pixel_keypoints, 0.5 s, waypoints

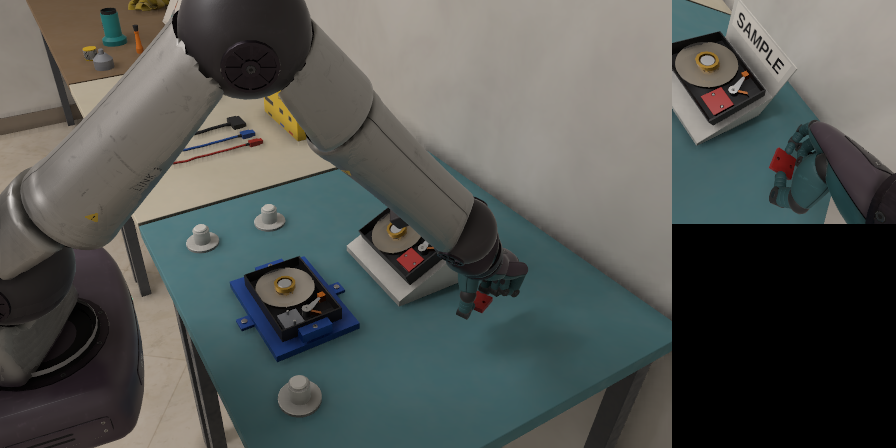R 208 118 881, 2 81 58, 63 -46 62, 16, tips 17 25 107, 17 67 108, 6 45 63, -10 43 56, -22 42 51. Base. Camera 668, -1 -82 -58

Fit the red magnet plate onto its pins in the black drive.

R525530492517632499528623485t500507497i501493497m500500500r500500500l500500500
